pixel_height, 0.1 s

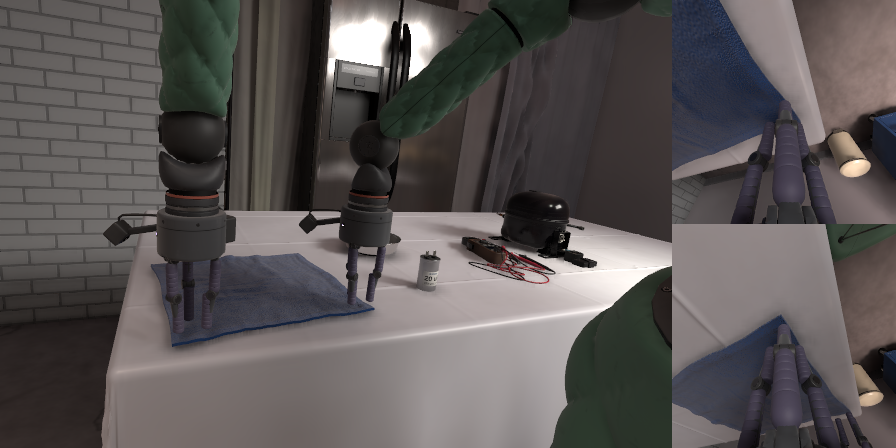R 60 259 631, 0 100 0, 49 0 -87, 28. L -172 259 496, 0 100 0, 49 0 -87, 27. Camera 295, 2 22 97, 100 -9 0

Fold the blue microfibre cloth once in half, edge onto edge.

R357295028500500500500 L189321029
